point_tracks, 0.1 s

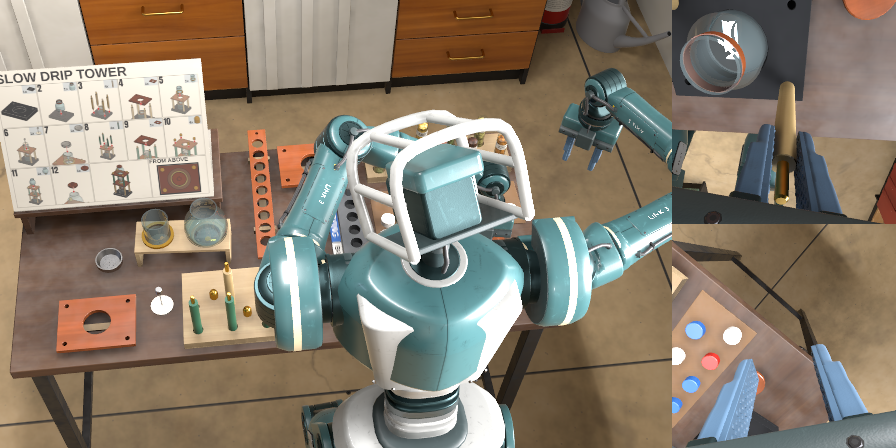R 504 -135 1952, -3 59 81, 88 40 -26, 44. L 284 60 1904, -3 71 70, 100 7 -2, 17. Base. Camera 1708, 3 -59 -81
0: (592.9, 118.4, 1.855)
1: (564.0, 151.9, 1.960)
2: (593.3, 163.6, 1.943)
10: (483.9, 209.8, 1.819)
11: (484.4, 253.2, 1.904)
12: (466.2, 252.0, 1.904)
base: (0.000, 0.000, 0.000)

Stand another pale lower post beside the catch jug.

0: (592.9, 118.4, 1.855)
1: (564.0, 152.0, 1.960)
2: (593.3, 163.6, 1.943)
10: (483.5, 212.1, 1.825)
11: (479.8, 254.9, 1.909)
12: (469.9, 254.2, 1.910)
